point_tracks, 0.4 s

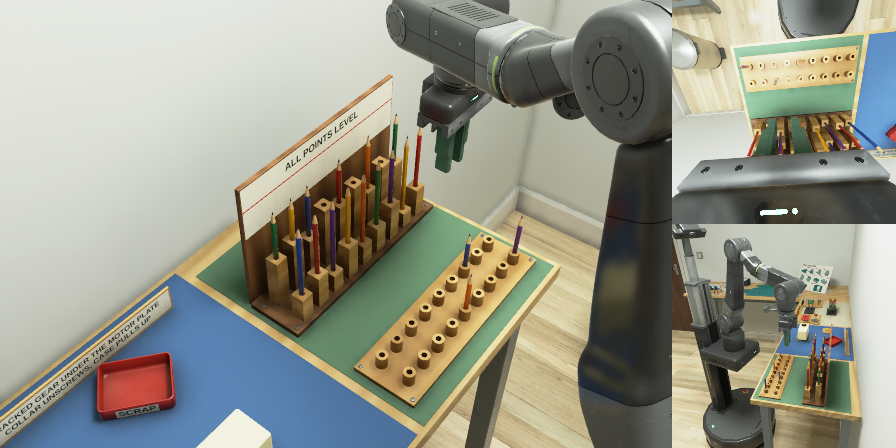R 155 -91 1053, 0 73 69, -63 54 -57, 20. Base. Camera 890, -1 -72 -69
0: (458.4, 81.1, 0.971)
1: (456.4, 148.9, 1.064)
2: (440.5, 163.2, 1.042)
base: (0.000, 0.000, 0.000)

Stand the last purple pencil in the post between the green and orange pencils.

0: (520.2, 105.1, 1.011)
1: (513.6, 168.4, 1.105)
2: (499.4, 182.6, 1.082)
